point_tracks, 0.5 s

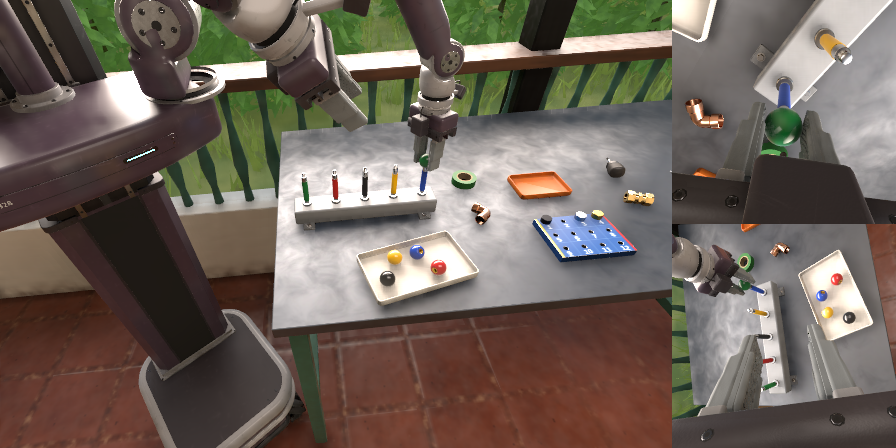R 20 -157 473, 55 30 78, 12 90 -42, 41. L 205 -144 809, 5 74 67, -55 -54 64, 34. Camera 588, -4 -73 -68
0: (292.2, 41.3, 0.379)
1: (347.3, 87.1, 0.486)
2: (353.5, 122.4, 0.460)
10: (432.9, 108.7, 0.729)
11: (417.3, 154.3, 0.826)
12: (434.0, 164.5, 0.792)

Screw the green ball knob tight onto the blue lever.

0: (292.2, 41.1, 0.379)
1: (347.2, 86.9, 0.486)
2: (353.4, 122.1, 0.460)
10: (433.0, 107.8, 0.728)
11: (412.4, 158.2, 0.812)
12: (439.1, 158.3, 0.807)
